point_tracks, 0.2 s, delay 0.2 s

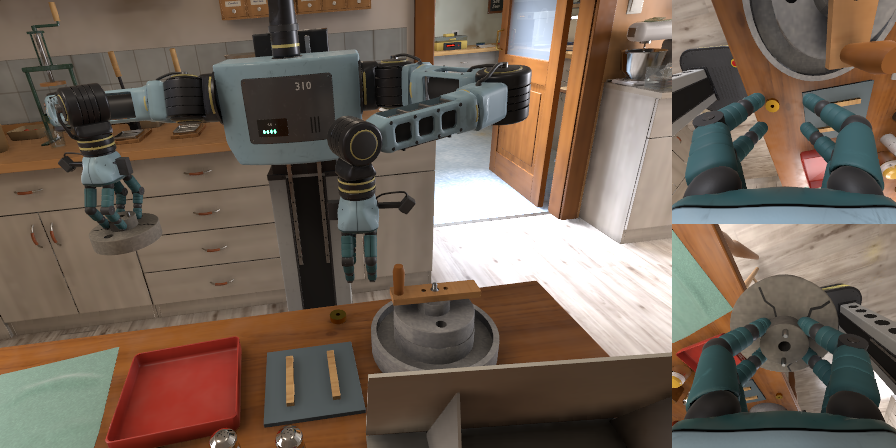R -426 -11 846, 7 90 43, 18 -44 88, 26, tips 18 -21 130, 19 22 131, -19 25 131, -19 -24 131. L 44 72 741, 8 90 43, -9 43 -90, 38, tips 19 27 130, 19 -27 131, -19 -27 131, -19 27 131. Base. Camera 1288, -7 -90 -43
0: (101.1, 158.7, 0.794)
1: (112.3, 222.3, 0.825)
2: (126.9, 212.3, 0.866)
3: (0.018, -0.021, 0.130)
4: (0.019, 0.022, 0.131)
5: (-0.019, 0.025, 0.131)
6: (-0.019, -0.024, 0.131)
10: (356.8, 200.9, 0.689)
11: (359.9, 273.8, 0.715)
12: (361.1, 256.4, 0.767)
13: (0.019, 0.027, 0.130)
14: (0.019, -0.027, 0.131)
15: (-0.019, -0.027, 0.131)
16: (-0.019, 0.027, 0.131)
base: (0.000, 0.000, 0.000)

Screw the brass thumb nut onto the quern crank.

0: (100.7, 156.8, 0.793)
1: (114.5, 218.9, 0.831)
2: (124.3, 212.3, 0.858)
3: (0.017, 0.003, 0.120)
4: (0.022, -0.018, 0.109)
5: (-0.016, -0.016, 0.107)
6: (-0.016, 0.019, 0.104)
10: (336.7, 220.2, 0.727)
11: (354.1, 284.6, 0.761)
12: (328.7, 275.2, 0.795)
14: (0.019, -0.028, 0.131)
16: (-0.019, 0.028, 0.131)
